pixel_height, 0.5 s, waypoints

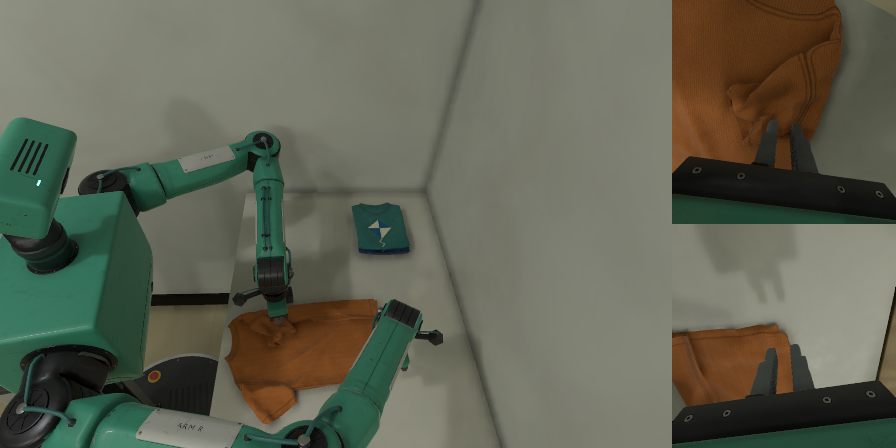R 157 926 398, -1 100 0, 14 1 -99, 16. L -128 975 548, 0 100 1, -24 -1 97, 16. Base. Camera 1018, 3 73 68, 100 -4 0

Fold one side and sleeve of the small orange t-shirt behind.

R386361092 L289323031501501499500 B500500500
